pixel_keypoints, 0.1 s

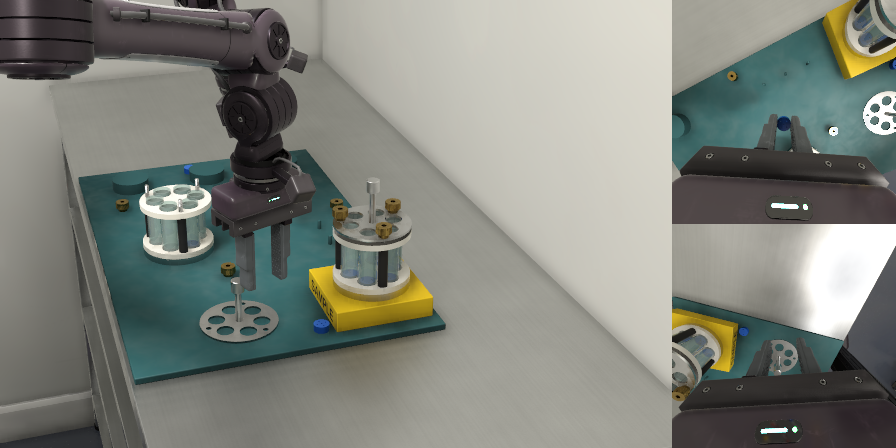R -86 59 1275, -1 90 44, -78 27 -56, 35. L -97 -86 1564, 27 86 42, -20 48 -85, 19. Base. Camera 748, 0 -90 -44

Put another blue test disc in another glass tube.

R425435500 L374303487397423491403408486 B500500500
